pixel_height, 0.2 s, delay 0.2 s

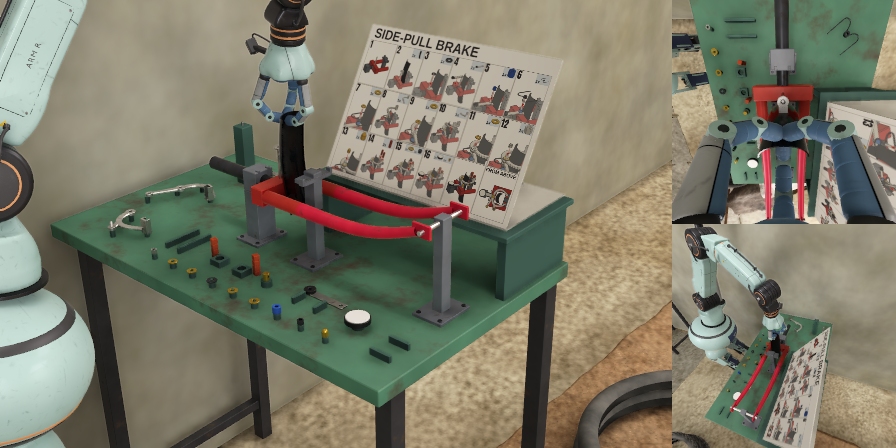R -108 574 1615, -8 99 9, 96 6 28, 1, tips 0 -9 132, 6 2 132, -9 5 133. Base. Camera 826, -1 43 90, 100 3 0

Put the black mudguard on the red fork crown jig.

R285124248500500500499t500506494i490504495m514488484
